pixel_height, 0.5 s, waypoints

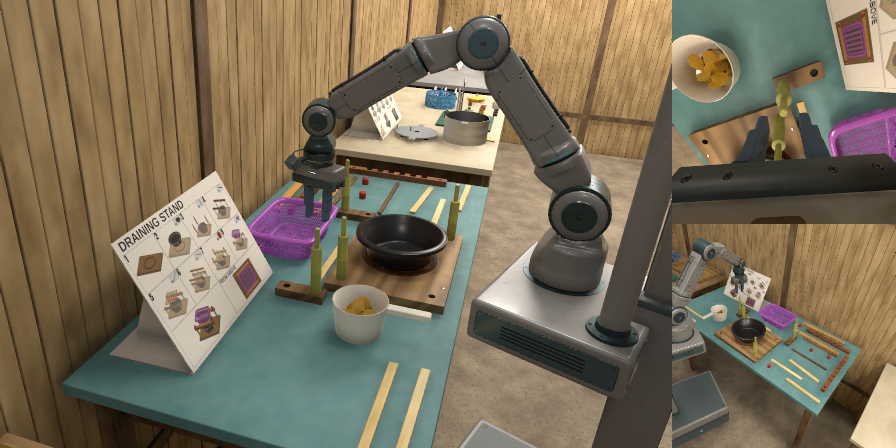R -20 541 1188, 0 100 0, -84 0 54, 34. Base. Camera 771, 2 43 90, 100 -4 0

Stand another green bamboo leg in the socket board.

R316242155500500500500 B500500500
